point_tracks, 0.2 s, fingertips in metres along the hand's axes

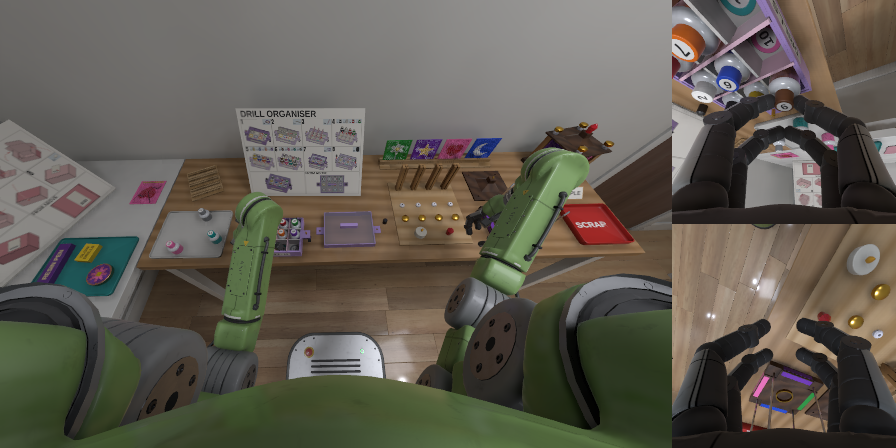R 418 30 647, 0 53 85, -50 -74 46, 26, tips 18 -21 146, 18 21 147, -18 21 147, -18 -21 147. L -269 43 689, -44 25 87, -49 74 -46, 15, tips 18 15 146, 18 -16 147, -18 -5 143, -18 7 143. Base. Camera 685, 0 -53 -85
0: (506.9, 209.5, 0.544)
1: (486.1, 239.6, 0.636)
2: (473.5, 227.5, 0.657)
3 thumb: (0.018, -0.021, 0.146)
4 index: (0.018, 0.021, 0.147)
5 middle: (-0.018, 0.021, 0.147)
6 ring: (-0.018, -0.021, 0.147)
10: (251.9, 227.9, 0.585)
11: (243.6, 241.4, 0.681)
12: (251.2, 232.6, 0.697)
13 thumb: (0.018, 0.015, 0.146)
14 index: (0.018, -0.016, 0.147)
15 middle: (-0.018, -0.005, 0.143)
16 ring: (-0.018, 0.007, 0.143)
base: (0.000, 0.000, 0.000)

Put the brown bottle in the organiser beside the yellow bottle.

0: (506.8, 209.5, 0.545)
1: (486.1, 239.7, 0.636)
2: (473.5, 227.5, 0.657)
3 thumb: (0.018, -0.021, 0.147)
4 index: (0.018, 0.022, 0.147)
5 middle: (-0.018, 0.022, 0.147)
10: (252.7, 229.0, 0.590)
11: (246.0, 240.2, 0.689)
12: (250.3, 235.2, 0.698)
13 thumb: (0.018, 0.004, 0.142)
14 index: (0.018, 0.001, 0.140)
15 middle: (-0.018, 0.001, 0.140)
16 ring: (-0.018, 0.001, 0.140)
